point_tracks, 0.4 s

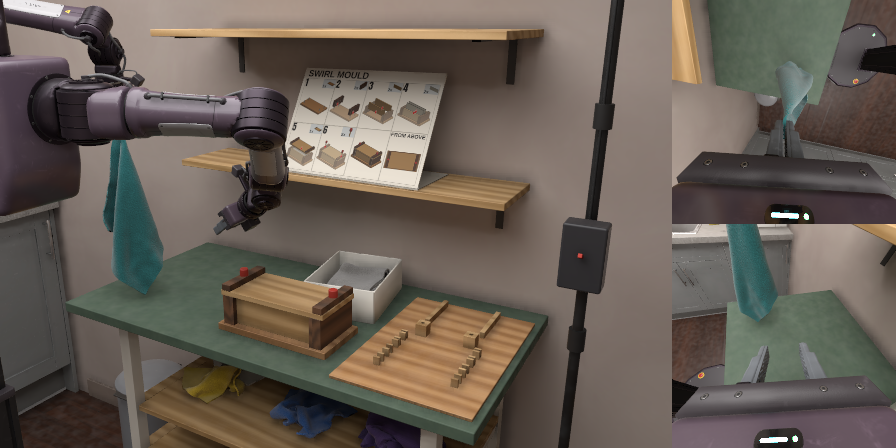R -274 5 1600, -56 37 74, 66 -33 67, 43. L -572 -241 1674, -1 90 44, -44 39 -81, 3. Base. Camera 1588, 0 -95 -30
0: (247.8, 206.2, 1.511)
1: (215.7, 229.2, 1.579)
2: (235.3, 220.8, 1.621)
10: (109.7, 85.5, 1.622)
11: (113.2, 132.2, 1.665)
12: (119.4, 129.9, 1.683)
base: (0.000, 0.000, 0.000)

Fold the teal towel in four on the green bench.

10: (109.9, 82.5, 1.621)
11: (114.4, 129.4, 1.663)
12: (118.3, 127.3, 1.681)
